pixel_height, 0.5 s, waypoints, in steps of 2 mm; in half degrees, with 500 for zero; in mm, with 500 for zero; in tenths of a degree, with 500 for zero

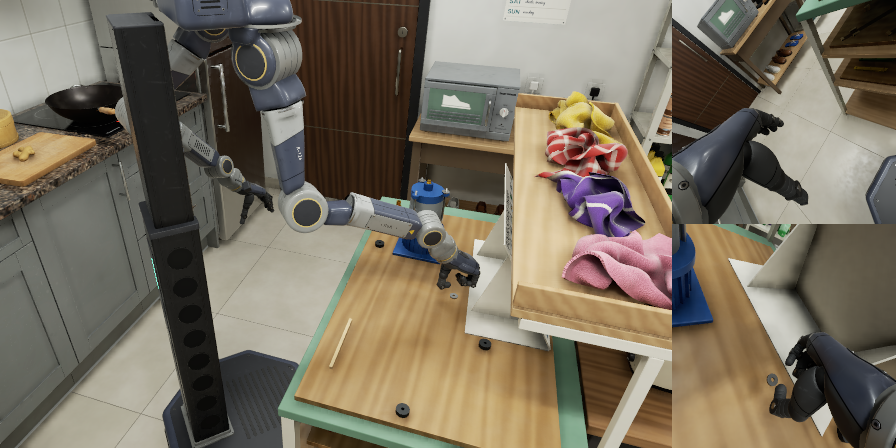R 323 808 991, 0 100 0, 95 0 30, 18, tips 17 24 106, 17 70 107, 7 44 74, -10 40 66, -22 39 60. L -251 857 1421, 0 100 0, -72 0 -70, 96, tips 15 12 123, 21 -106 124, 4 -106 125, -13 -107 122, -28 -104 102. Base. Camera 1655, 1 53 85, 100 -2 0

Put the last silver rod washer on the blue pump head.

R453297406500500499501t500499500i500500500m500500500r500500500l500500500 L256214399 B500500500
